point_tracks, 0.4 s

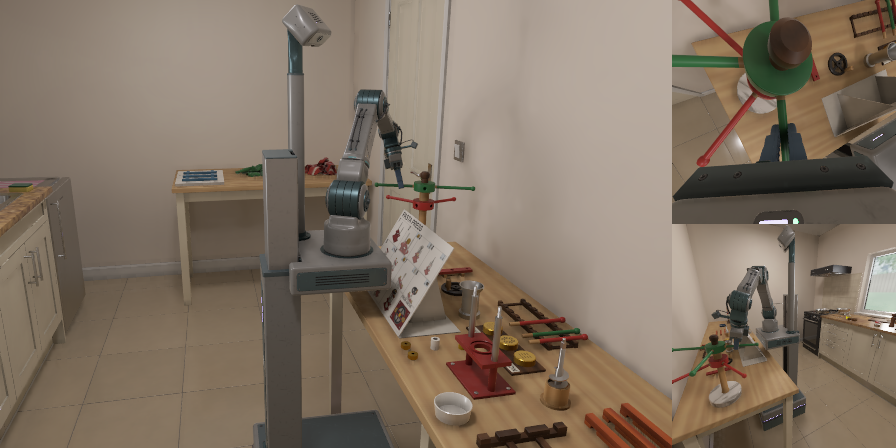R 258 -153 2162, 21 98 -3, -9 -2 -100, 11. Base. Camera 760, 1 -96 -29
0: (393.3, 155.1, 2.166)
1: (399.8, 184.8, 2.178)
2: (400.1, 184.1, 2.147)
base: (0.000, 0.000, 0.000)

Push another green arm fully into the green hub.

0: (393.8, 155.3, 2.164)
1: (400.5, 184.9, 2.173)
2: (400.7, 184.6, 2.153)
